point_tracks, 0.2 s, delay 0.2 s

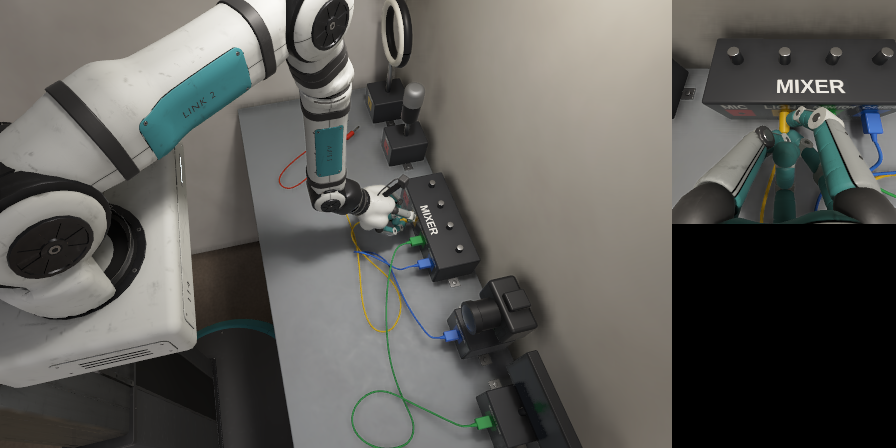R 158 -15 1027, 70 20 68, -41 90 15, 19, tips 0 16 124, 18 -6 147, 2 14 148, 13 -17 91, -13 3 148. Base. Camera 936, 0 -50 -87
0: (368.4, 204.9, 0.946)
1: (404.7, 209.2, 1.024)
2: (397.8, 223.9, 1.030)
3: (0.000, 0.016, 0.124)
4: (0.018, -0.006, 0.147)
5: (0.002, 0.014, 0.148)
6: (0.013, -0.017, 0.091)
7: (-0.013, 0.003, 0.148)
base: (0.000, 0.000, 0.000)

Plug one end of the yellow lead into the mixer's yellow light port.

0: (372.9, 203.4, 0.947)
1: (409.3, 207.5, 1.025)
2: (402.4, 222.0, 1.031)
3: (0.000, 0.020, 0.120)
5: (0.000, -0.011, 0.135)
6: (0.013, -0.017, 0.093)
7: (0.012, -0.005, 0.135)
